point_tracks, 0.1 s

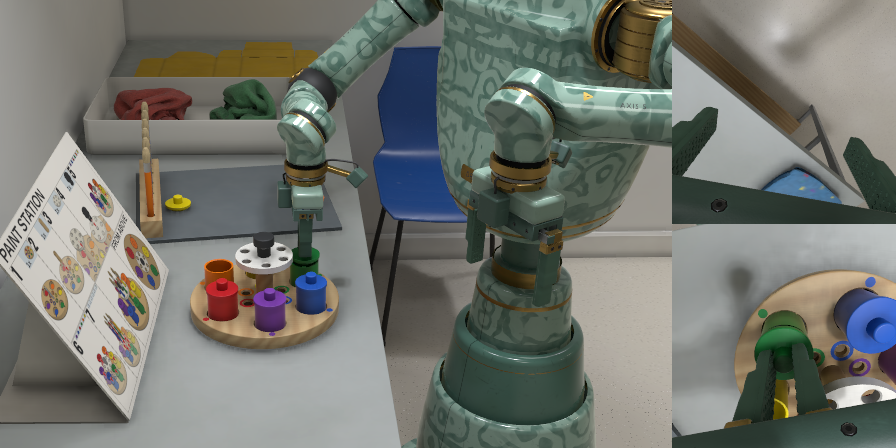R -52 36 1599, -3 89 45, 10 45 -89, 16. L 207 59 1163, -2 89 45, 54 39 -75, 110. Base. Camera 843, 1 -89 -45
0: (304.8, 178.9, 1.545)
1: (302.8, 239.8, 1.615)
2: (304.4, 250.1, 1.583)
10: (517.1, 181.2, 1.110)
11: (544.0, 295.8, 1.115)
12: (471.7, 249.9, 1.212)
base: (0.000, 0.000, 0.000)

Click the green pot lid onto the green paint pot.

0: (304.6, 183.6, 1.550)
1: (302.8, 245.2, 1.616)
2: (304.1, 253.4, 1.590)
10: (517.0, 181.0, 1.110)
11: (543.9, 295.6, 1.115)
12: (471.7, 249.8, 1.212)
